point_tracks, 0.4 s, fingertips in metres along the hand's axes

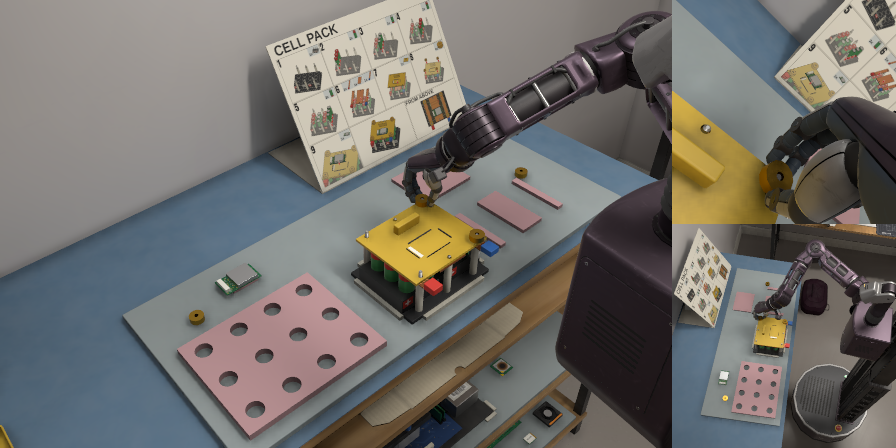R 148 -42 1190, 4 76 64, -63 -48 61, 14, tips 8 27 103, 21 53 105, 4 54 105, -8 35 48, -18 35 43. Base. Camera 1708, -4 -76 -65
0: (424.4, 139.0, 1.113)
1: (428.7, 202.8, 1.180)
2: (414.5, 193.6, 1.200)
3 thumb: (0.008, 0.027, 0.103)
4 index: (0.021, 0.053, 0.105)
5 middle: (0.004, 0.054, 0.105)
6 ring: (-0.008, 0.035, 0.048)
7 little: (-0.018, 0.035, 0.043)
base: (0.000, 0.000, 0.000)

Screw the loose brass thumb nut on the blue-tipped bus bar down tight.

0: (423.5, 138.9, 1.112)
1: (423.4, 201.3, 1.182)
2: (418.3, 194.7, 1.197)
3 thumb: (0.022, 0.056, 0.088)
4 index: (0.018, 0.039, 0.099)
5 middle: (0.004, 0.039, 0.098)
